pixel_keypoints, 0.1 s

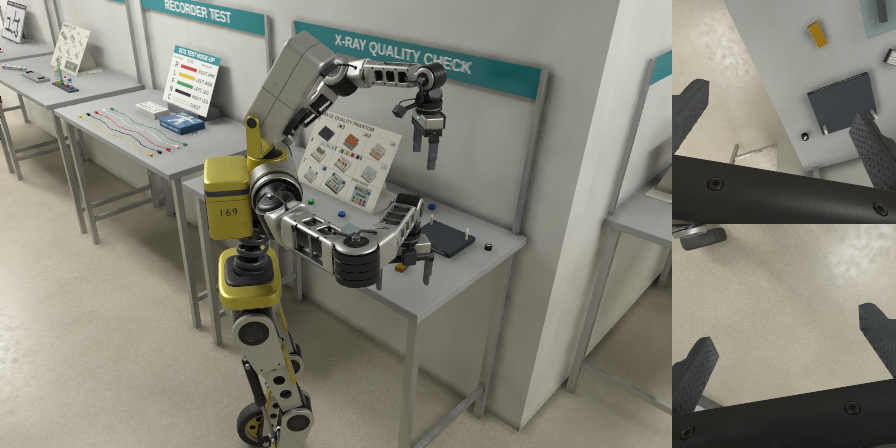R 165 143 1403, 0 87 49, 98 -9 16, 110. L 232 -179 1494, 0 87 49, -18 -48 86, 110. Base. Camera 984, 0 -87 -49

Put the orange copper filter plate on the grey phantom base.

R568523501540589500590581501 L590332500 B504500556
